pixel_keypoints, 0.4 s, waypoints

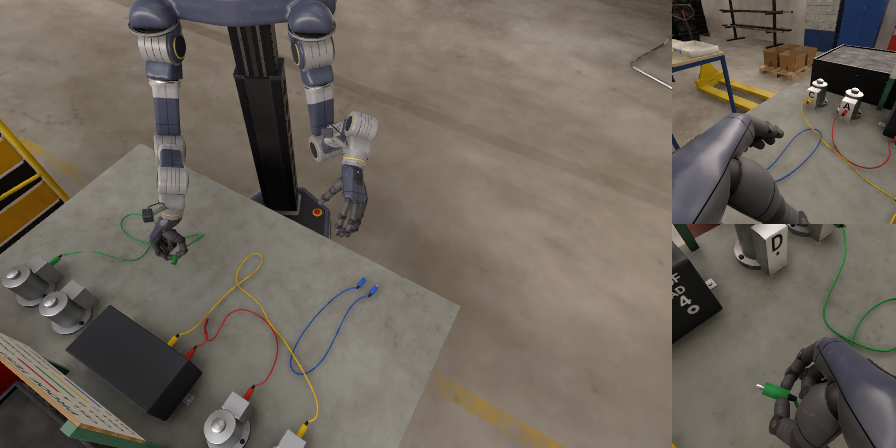R -440 97 1078, 35 84 41, -91 21 36, 2, tips 17 34 107, 19 57 108, 7 45 63, -10 44 55, -22 42 50. L -14 -21 987, -54 72 43, -39 -67 63, 96, tips 15 12 123, 21 -106 124, 4 -106 125, -13 -107 122, -28 -104 102. Base. Camera 1838, 1 -57 -82

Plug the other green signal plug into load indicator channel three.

R319497500344551501340552499t501510496i501491495m500499501r500500500l500500500 L520433500485466500502510500 B530547461
